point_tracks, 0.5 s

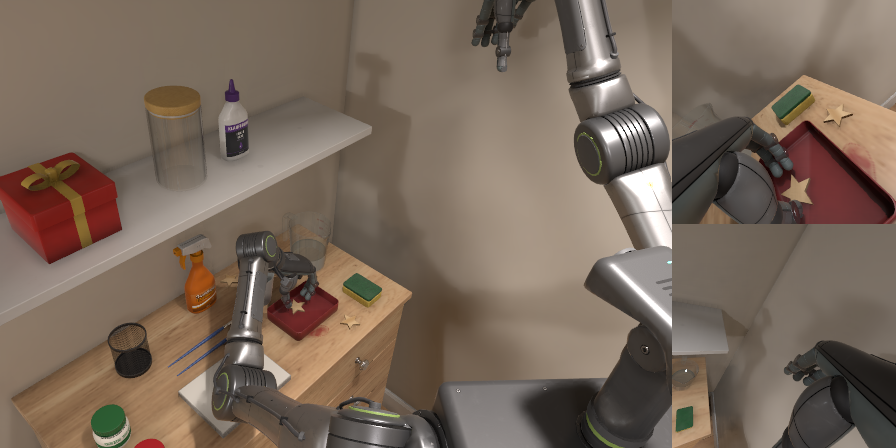R 292 -328 987, -7 79 60, -8 -61 79, 114, tips 18 -13 147, 25 124 148, 5 125 149, -15 125 145, -33 123 122. L -102 195 1379, -8 79 60, -74 36 -57, 39, tips 18 -27 148, 28 -84 150, 8 -84 149, -12 -48 79, -25 -47 71. Camera 1885, 8 -79 -60
0: (506.9, -18.8, 0.915)
1: (501.4, 62.3, 0.934)
2: (479.0, 37.8, 1.040)
3: (0.018, -0.013, 0.147)
4: (0.025, 0.124, 0.148)
5: (0.005, 0.125, 0.149)
6: (-0.015, 0.125, 0.145)
7: (-0.033, 0.123, 0.122)
10: (298.1, 262.8, 1.307)
11: (287.7, 301.8, 1.362)
12: (305.1, 291.9, 1.396)
13: (0.018, -0.027, 0.148)
14: (0.028, -0.084, 0.150)
15: (0.008, -0.084, 0.149)
16: (-0.012, -0.048, 0.079)
17: (-0.025, -0.047, 0.071)

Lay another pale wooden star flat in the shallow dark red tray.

0: (507.3, -18.8, 0.915)
1: (501.7, 62.3, 0.934)
2: (479.3, 37.7, 1.040)
10: (330.8, 257.7, 1.269)
11: (319.9, 298.9, 1.323)
12: (334.8, 287.0, 1.361)
14: (0.028, -0.083, 0.150)
15: (0.008, -0.084, 0.150)
